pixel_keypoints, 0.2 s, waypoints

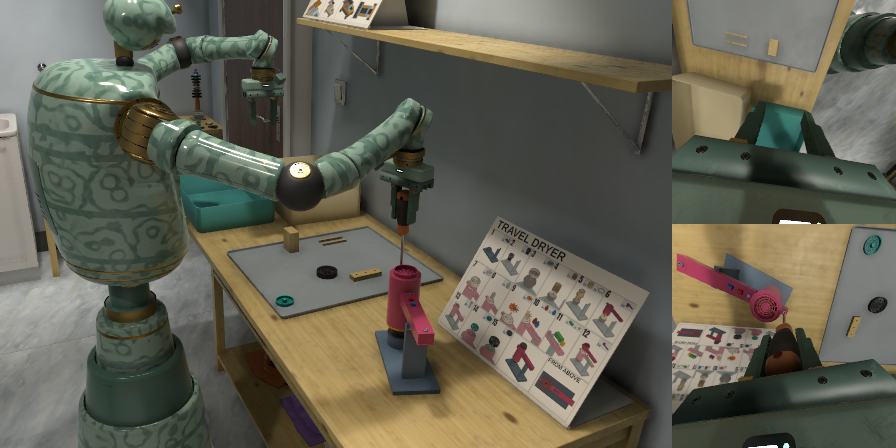R 147 -19 1334, -3 92 38, -71 -29 65, 33. L -211 -298 1778, -3 93 37, -89 14 -43, 50. Base. Camera 792, 3 -93 -38

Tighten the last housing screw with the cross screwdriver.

R570410501572493502559484500 L426283500 B500500500
